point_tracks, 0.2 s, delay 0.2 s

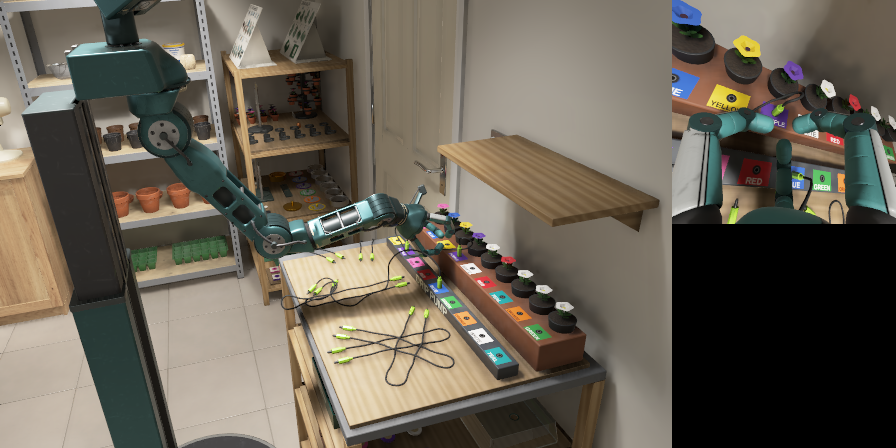R 293 43 1446, 85 45 28, 11 37 -92, 25, tips 0 -22 136, 17 10 137, -18 10 136. Base. Camera 808, -5 -90 -43
0: (408.6, 218.8, 1.412)
1: (442.7, 236.0, 1.466)
2: (447.6, 242.7, 1.425)
3: (0.000, -0.022, 0.136)
4: (0.017, 0.010, 0.137)
5: (-0.018, 0.010, 0.136)
base: (0.000, 0.000, 0.000)

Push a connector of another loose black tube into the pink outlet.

0: (403.8, 216.9, 1.408)
1: (438.1, 234.1, 1.463)
2: (443.0, 241.0, 1.421)
4: (0.018, 0.011, 0.137)
5: (-0.018, 0.010, 0.137)
